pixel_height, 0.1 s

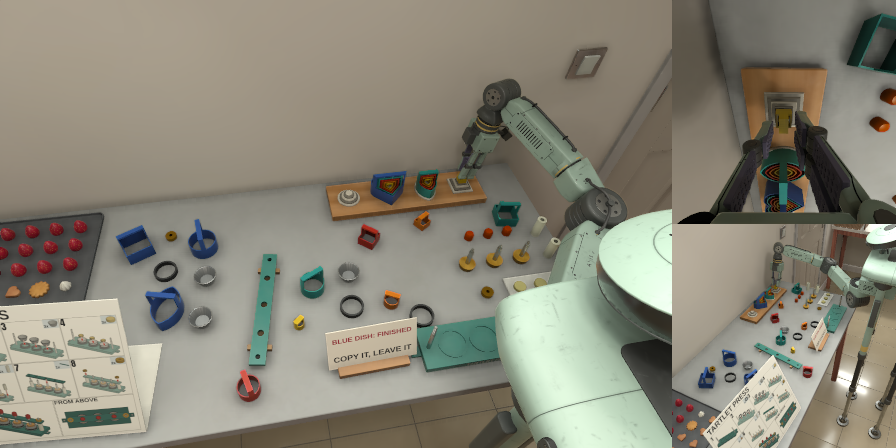R 384 880 968, -15 99 -3, 17 0 -98, 26. Base. Camera 969, 1 76 65, 100 -1 0

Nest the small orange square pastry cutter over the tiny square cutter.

R463163117501494499504 B500500500
